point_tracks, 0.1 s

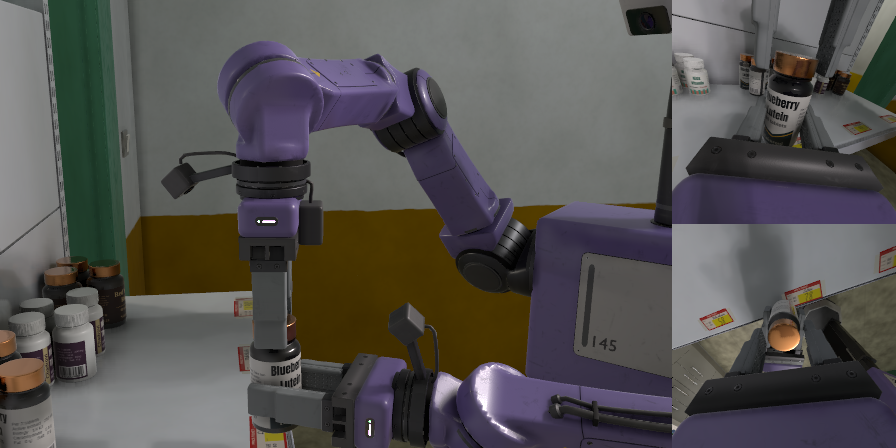R -58 92 619, 0 97 22, 0 -22 97, 54. L -61 157 634, -96 -7 27, 27 -21 94, 47. Camera 1475, 1 -97 -22
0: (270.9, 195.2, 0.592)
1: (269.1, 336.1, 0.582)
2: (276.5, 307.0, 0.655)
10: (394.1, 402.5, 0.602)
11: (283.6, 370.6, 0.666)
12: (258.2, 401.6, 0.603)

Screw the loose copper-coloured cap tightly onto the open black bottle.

0: (271.3, 195.6, 0.591)
1: (272.4, 336.7, 0.582)
2: (274.2, 307.4, 0.654)
10: (394.4, 402.4, 0.602)
11: (282.2, 372.5, 0.661)
12: (260.5, 399.0, 0.607)
